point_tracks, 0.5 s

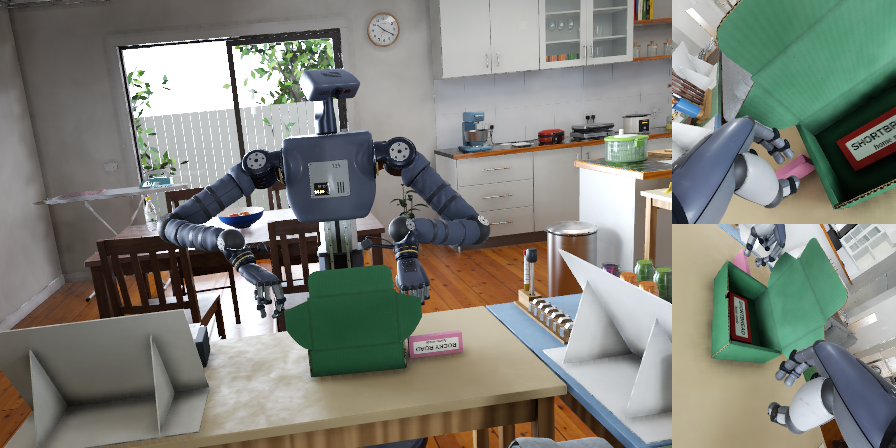R -173 232 1450, 9 99 -4, 81 -10 -58, 29, tips 15 25 124, 23 69 125, 6 69 125, -10 40 66, -21 39 59. L 187 228 1436, 9 97 22, -6 -22 97, 22, tips 15 -28 124, 24 -65 126, 6 -66 125, -10 -40 66, -21 -39 60. Base. Camera 659, -9 -97 -21
0: (264.9, 265.9, 1.455)
1: (262.1, 311.8, 1.464)
2: (275.9, 311.6, 1.436)
3: (0.015, 0.025, 0.124)
4: (0.023, 0.069, 0.125)
5: (0.006, 0.069, 0.125)
6: (-0.010, 0.040, 0.066)
7: (-0.021, 0.039, 0.059)
10: (404.6, 267.0, 1.409)
11: (405.8, 308.2, 1.456)
12: (408.9, 314.3, 1.415)
13: (0.015, -0.028, 0.124)
14: (0.024, -0.065, 0.126)
15: (0.006, -0.066, 0.125)
16: (-0.010, -0.040, 0.066)
17: (-0.021, -0.039, 0.060)
base: (0.000, 0.000, 0.000)

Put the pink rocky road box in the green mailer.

0: (265.1, 265.9, 1.455)
1: (262.3, 311.7, 1.464)
2: (276.1, 311.6, 1.436)
3: (0.015, 0.025, 0.125)
7: (-0.021, 0.040, 0.059)
10: (431.1, 283.5, 1.382)
11: (429.4, 321.1, 1.447)
12: (435.8, 332.2, 1.390)
13: (0.015, -0.019, 0.124)
14: (0.024, -0.074, 0.125)
15: (0.006, -0.074, 0.125)
